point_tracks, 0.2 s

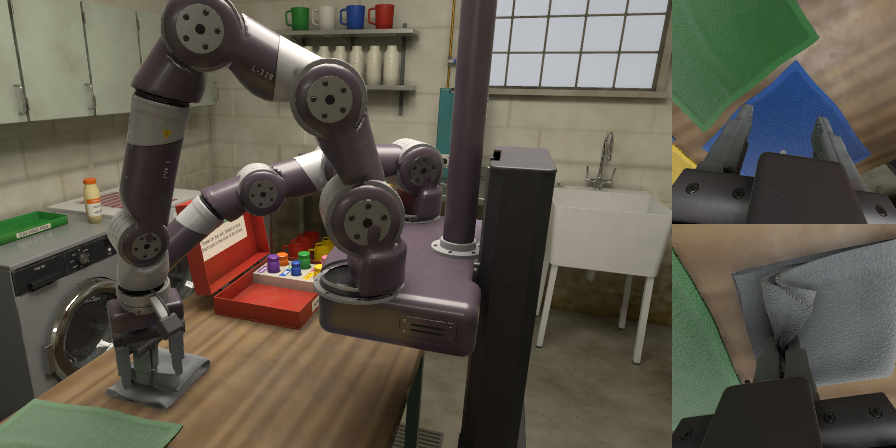R -380 304 984, -6 95 31, 32 -28 91, 9. L -276 220 733, -7 91 40, 87 -14 47, 62. Base. Camera 623, 1 -96 -29
0: (142.6, 321.1, 0.946)
1: (141.4, 378.0, 0.970)
2: (151.1, 369.9, 0.997)
10: (144.2, 301.4, 0.685)
11: (178.9, 361.8, 0.752)
12: (121.6, 377.2, 0.713)
base: (0.000, 0.000, 0.000)

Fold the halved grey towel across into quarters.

0: (142.5, 321.5, 0.946)
1: (142.3, 377.7, 0.973)
2: (150.3, 370.8, 0.995)
10: (144.2, 301.5, 0.685)
11: (178.9, 361.9, 0.752)
12: (121.6, 377.3, 0.713)
